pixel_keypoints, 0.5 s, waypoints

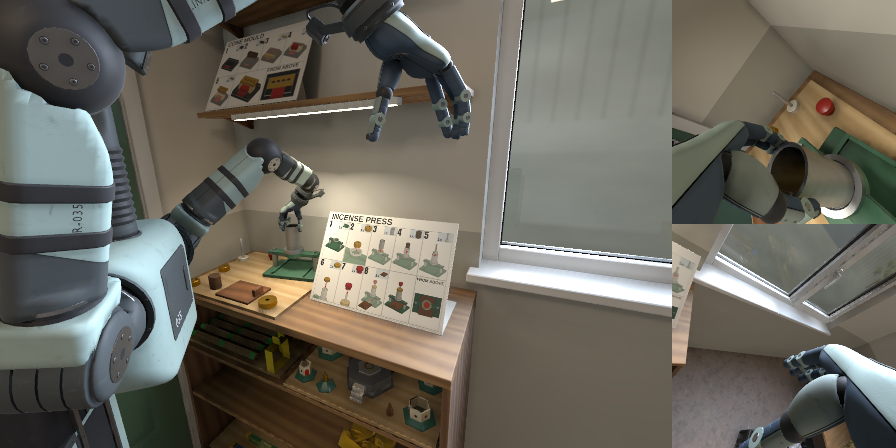R 91 -109 368, 4 96 26, 97 -10 21, 81, tips 13 -10 103, 18 89 104, 3 90 105, -11 90 102. L -165 17 1170, 5 97 25, 89 7 -44, 56, tips 12 -5 104, 20 -74 106, 6 -73 105, -9 -34 55. Base. Camera 507, -5 -96 -26

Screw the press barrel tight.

R578187499535363499613358499 L453458499461506501449504498t500494500i500504500m500505500r500500500 B500500500
